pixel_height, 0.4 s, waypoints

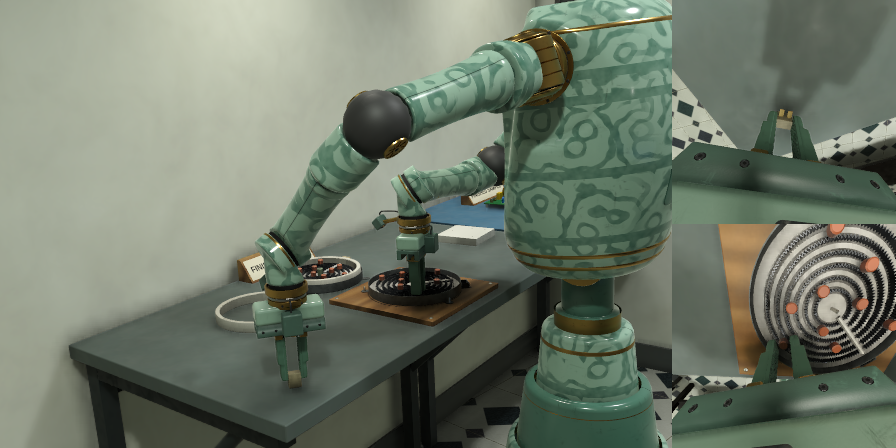R 136 504 1481, 1 100 0, 39 0 92, 18. L -107 521 1145, 0 100 0, 98 0 22, 21. Base. Camera 551, -2 23 97, 100 7 0

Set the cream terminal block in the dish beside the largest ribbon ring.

R425257094500501499512 L306327091500514500492 B500500500
